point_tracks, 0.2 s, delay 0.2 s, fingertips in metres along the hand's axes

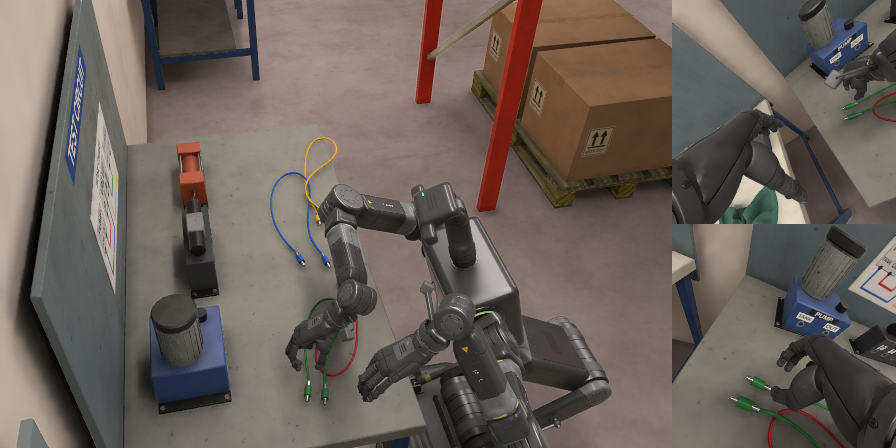R -66 336 1602, -5 86 50, -100 -6 0, 31, tips 15 24 124, 24 70 126, 6 69 125, -10 40 66, -21 39 60. L 112 319 1360, -1 74 67, 98 -14 16, 96, tips 15 12 123, 21 -106 124, 4 -106 125, -13 -107 122, -28 -104 102. Base. Camera 2264, 1 -74 -67
0: (308.6, 324.0, 1.541)
1: (317.8, 364.0, 1.602)
2: (296.6, 362.8, 1.602)
3 thumb: (0.015, 0.024, 0.124)
4 index: (0.024, 0.070, 0.126)
5 middle: (0.006, 0.069, 0.125)
6 ring: (-0.010, 0.040, 0.066)
7 little: (-0.021, 0.039, 0.060)
10: (394.4, 343.4, 1.279)
11: (417.7, 375.0, 1.369)
12: (362.6, 385.0, 1.351)
13 thumb: (0.015, 0.012, 0.123)
14 index: (0.021, -0.106, 0.124)
15 middle: (0.004, -0.106, 0.125)
16 ring: (-0.013, -0.107, 0.122)
17 little: (-0.028, -0.104, 0.102)
base: (0.000, 0.000, 0.000)

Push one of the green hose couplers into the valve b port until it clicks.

0: (308.8, 345.2, 1.576)
1: (317.8, 383.6, 1.636)
2: (297.0, 382.4, 1.636)
3 thumb: (0.015, 0.023, 0.125)
4 index: (0.024, 0.069, 0.126)
5 middle: (0.006, 0.070, 0.125)
6 ring: (-0.010, 0.041, 0.066)
7 little: (-0.021, 0.039, 0.059)
10: (394.0, 343.3, 1.279)
11: (417.4, 375.0, 1.370)
12: (362.3, 384.9, 1.351)
